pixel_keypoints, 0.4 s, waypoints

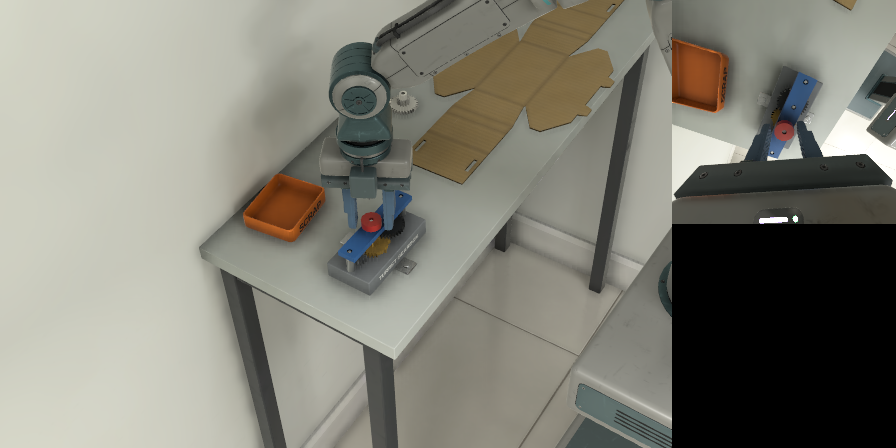R 46 -8 1249, 8 71 70, 99 4 -15, 37. Camera 961, -8 -70 -71

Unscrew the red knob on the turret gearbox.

R528387499530483501539496498
